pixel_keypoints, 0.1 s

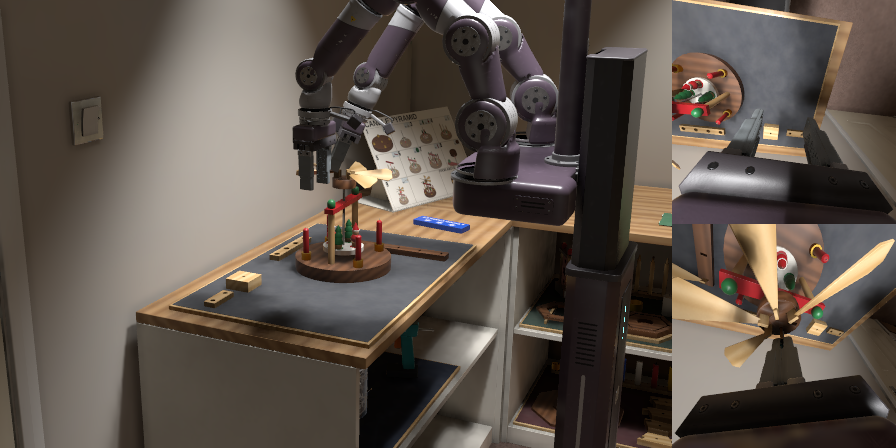R -5 -140 2121, -39 90 20, 12 27 -96, 3. L -44 -91 1868, 0 96 29, -49 25 -84, 57. Base. Camera 728, 0 -96 -28

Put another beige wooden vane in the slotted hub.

R516344500496412499497414502 L478350500 B500500500
